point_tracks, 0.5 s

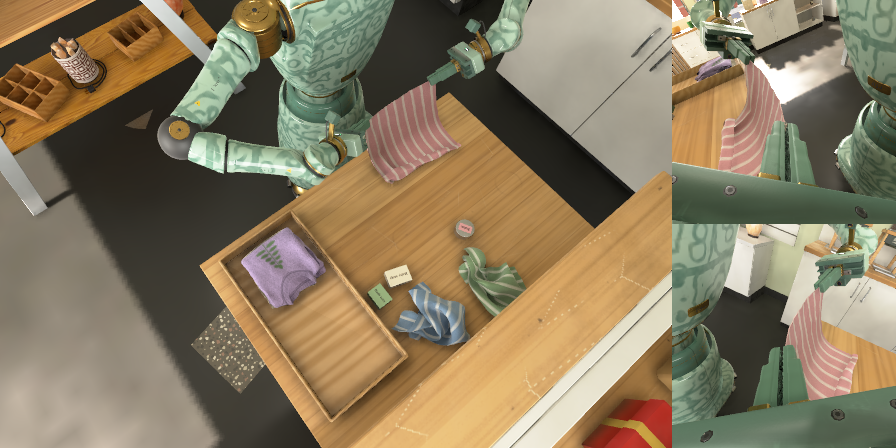R 72 -257 1021, 58 -58 57, 78 21 -59, 2. L 263 -393 1072, -86 48 20, -18 -64 75, 2. Base. Camera 1011, -1 -34 -94
0: (336.1, 145.7, 0.953)
1: (359.4, 123.6, 1.028)
2: (366.4, 124.1, 1.015)
10: (472.9, 53.6, 1.048)
11: (430.6, 77.0, 1.081)
12: (433.5, 79.9, 1.064)
base: (0.000, 0.000, 0.000)

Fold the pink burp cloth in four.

0: (331.8, 139.1, 0.932)
1: (359.6, 113.1, 0.992)
2: (366.1, 115.6, 0.982)
10: (475.2, 43.6, 1.030)
11: (432.6, 66.1, 1.044)
12: (436.9, 70.1, 1.032)
